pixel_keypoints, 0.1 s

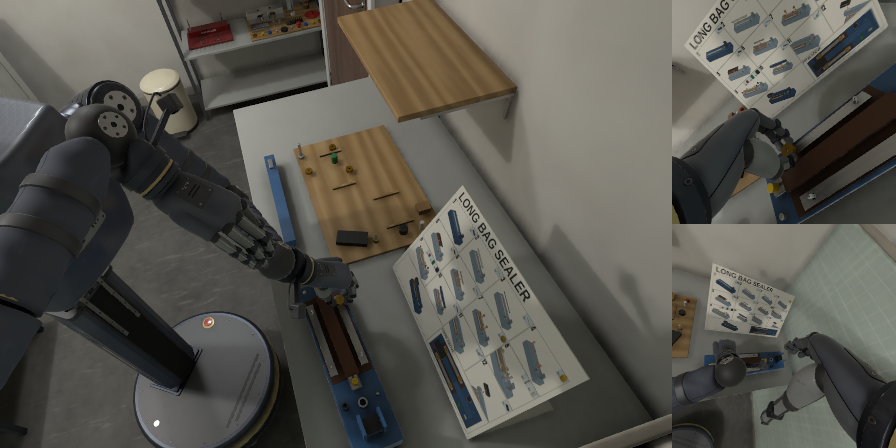R -153 22 614, 8 59 80, 95 20 -24, 96, tips 15 -12 123, 21 106 124, 4 106 125, -13 107 122, -28 104 102. L 7 169 924, 8 59 80, -97 25 -8, 12, tips 19 -33 124, 24 -62 126, 5 -59 125, -10 -41 58, -21 -40 53. Camera 931, -8 -59 -80

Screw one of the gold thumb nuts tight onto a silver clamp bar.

R372441500 L498570500498610501507609498t498474489i497516494m500510495r499499498l500499498
